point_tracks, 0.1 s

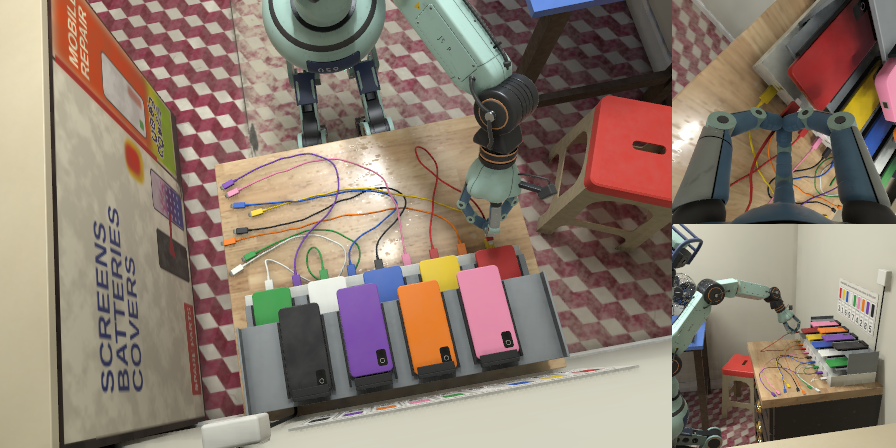R 272 6 992, 6 74 67, -88 35 -31, 0, tips 0 -11 133, 7 2 133, -5 3 135. Base. Camera 1054, -7 -28 -96
0: (493.4, 172.9, 0.912)
1: (489.1, 224.1, 0.995)
2: (480.2, 228.0, 0.989)
3: (0.000, -0.011, 0.133)
4: (0.007, 0.002, 0.133)
5: (-0.005, 0.003, 0.135)
base: (0.000, 0.000, 0.000)

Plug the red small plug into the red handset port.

0: (495.1, 174.6, 0.911)
1: (490.1, 226.0, 0.993)
2: (481.4, 229.8, 0.987)
3: (0.000, -0.005, 0.129)
4: (0.000, 0.000, 0.128)
5: (0.006, -0.003, 0.127)
